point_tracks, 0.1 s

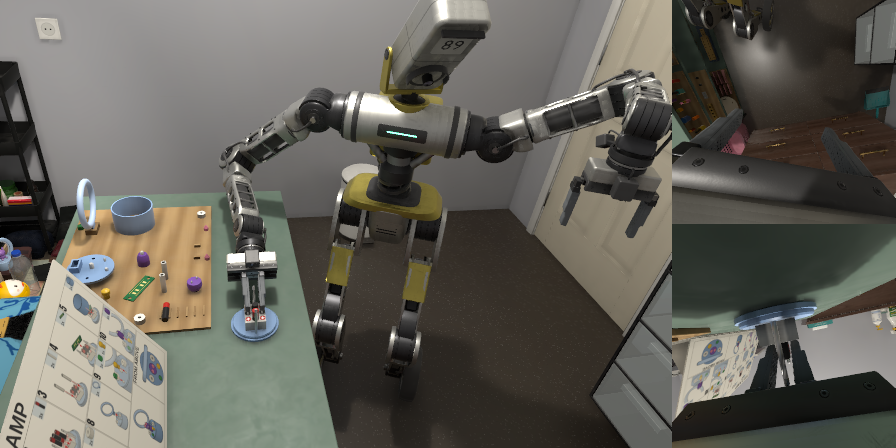R -176 173 1047, 17 79 -59, 97 -4 22, 20. L 494 0 910, -9 82 56, 97 19 -13, 110. Base. Camera 798, 9 -82 -56
0: (250.3, 256.8, 1.118)
1: (244.5, 303.5, 1.042)
2: (263.1, 302.1, 1.051)
10: (623.9, 166.4, 0.843)
11: (633.3, 229.8, 0.901)
12: (561.4, 216.5, 0.918)
base: (0.000, 0.000, 0.000)

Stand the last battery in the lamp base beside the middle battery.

0: (250.1, 254.4, 1.114)
1: (244.3, 301.0, 1.039)
2: (262.9, 299.6, 1.048)
